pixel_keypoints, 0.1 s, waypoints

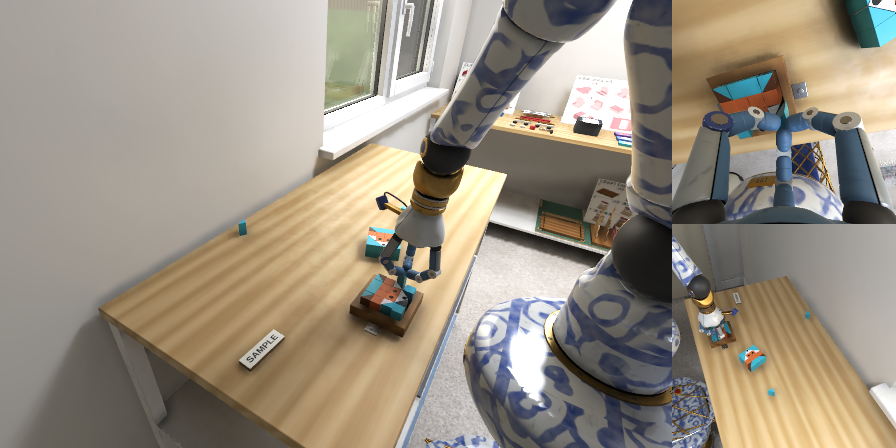R 133 96 671, -14 84 53, 96 -2 28, 7, tips 0 -13 133, 10 6 132, -9 5 133. Base. Camera 489, 5 -85 -52

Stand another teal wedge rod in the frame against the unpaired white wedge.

R584501500563579501572577498t500503500i499499500m502499499 B500500500
